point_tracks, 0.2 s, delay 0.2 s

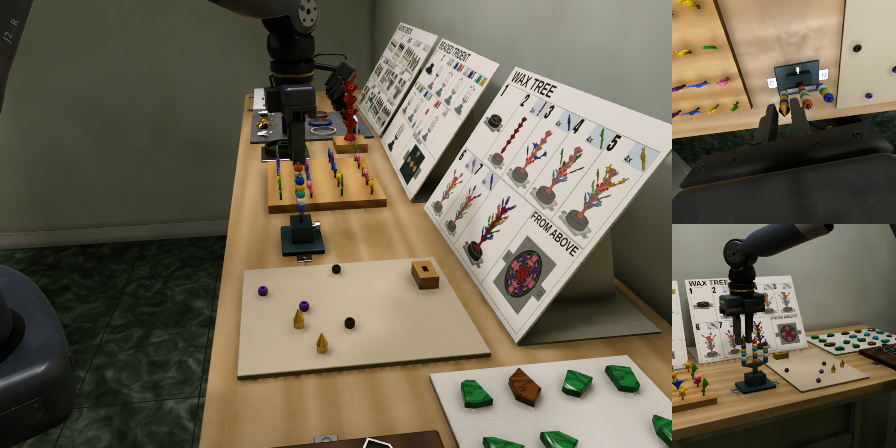R -64 -113 886, 2 91 42, 26 41 -88, 20. Base. Camera 420, -1 -90 -43
0: (292.4, 80.8, 0.835)
1: (293.7, 151.1, 0.904)
2: (298.5, 158.2, 0.868)
base: (0.000, 0.000, 0.000)

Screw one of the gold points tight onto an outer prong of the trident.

0: (292.7, 81.3, 0.834)
1: (285.6, 153.8, 0.893)
2: (307.3, 156.4, 0.878)
